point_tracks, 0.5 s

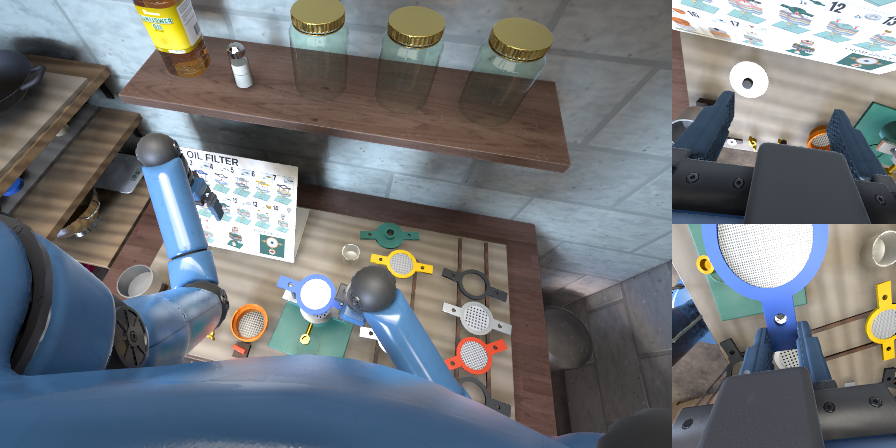R 33 189 735, -13 37 92, 34 -86 39, 27. L -354 -34 829, 0 49 87, 98 17 -9, 94. Base. Camera 1734, 0 -49 -87
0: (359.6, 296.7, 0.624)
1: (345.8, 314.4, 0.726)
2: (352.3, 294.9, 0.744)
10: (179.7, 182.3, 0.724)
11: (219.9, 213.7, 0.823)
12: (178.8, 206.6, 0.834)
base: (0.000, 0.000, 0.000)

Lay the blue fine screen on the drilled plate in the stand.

0: (355.4, 298.7, 0.644)
1: (346.5, 311.3, 0.750)
2: (349.1, 303.2, 0.758)
10: (179.8, 182.3, 0.724)
11: (220.0, 213.7, 0.823)
12: (178.9, 206.5, 0.834)
